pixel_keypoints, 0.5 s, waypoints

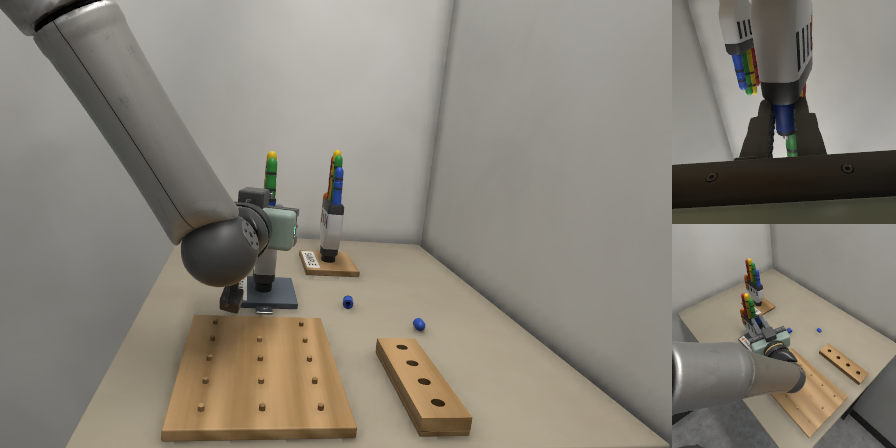R -98 -18 733, 9 -20 98, -99 -12 7, 16. Base. Camera 281, 10 -97 -20

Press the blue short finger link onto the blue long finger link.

R411503500449481499415476501 B500500500
